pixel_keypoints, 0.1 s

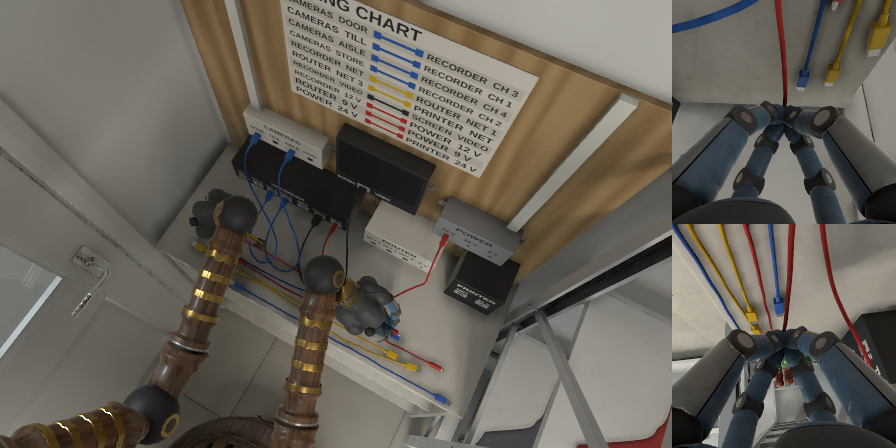R 119 236 1171, 51 48 72, 85 -42 -32, 0, tips 0 -8 179, 9 0 180, 0 10 180, -10 1 179. L -322 -14 1268, -43 2 90, 16 99 6, 0, tips 0 8 179, 9 0 180, 0 -10 180, -10 0 180. Base. Camera 1264, 0 -37 -93

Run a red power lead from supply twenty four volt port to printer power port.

R517627484541659479549653480t500531476i455500460m500455461r544499462 L380504479368506479367495478t500473481i462500470m500539469r539500470 B500500500
